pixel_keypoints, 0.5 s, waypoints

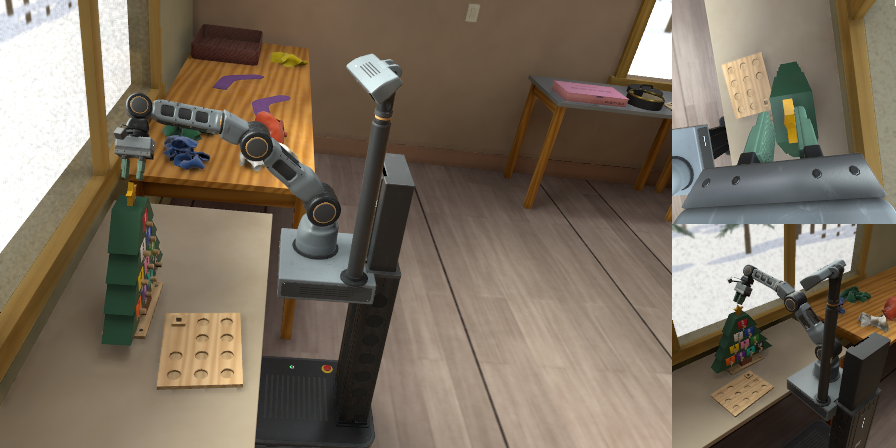R -560 -135 1618, -8 100 -6, -99 -8 -12, 27. Base. Camera 1261, 13 -85 -51

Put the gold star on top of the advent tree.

R327361502336427503310422501 B500500500
